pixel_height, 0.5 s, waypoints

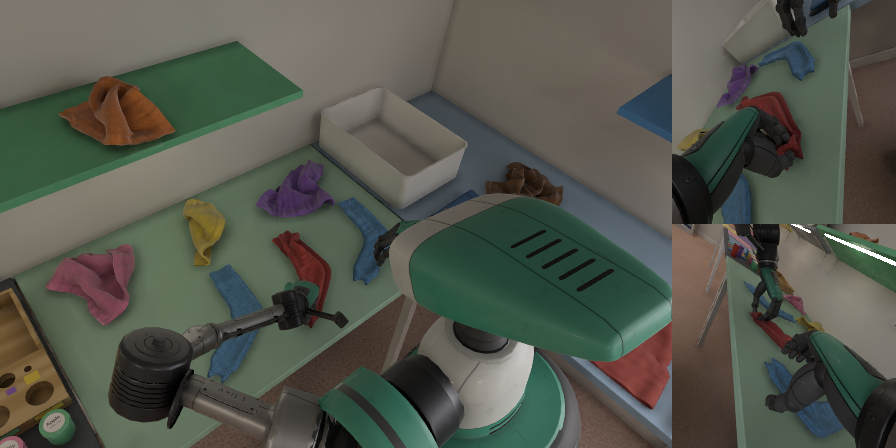R 230 941 776, -31 95 -6, -94 -32 -14, 71, tips 15 4 124, 21 89 125, 4 89 125, -13 90 122, -27 91 108. L 22 998 651, 2 100 7, -22 7 -97, 17, tips 16 -34 123, 21 -64 125, 4 -68 125, -12 -64 122, -28 -66 109. Base. Camera 1015, 6 72 69, 100 -9 0

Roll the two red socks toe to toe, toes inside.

R394262074500500500499t500500500i500500500m500500500r500500500l500500500 L307313017501500499497t500499500i500502501m500503500r500504500l500505500 B500500500
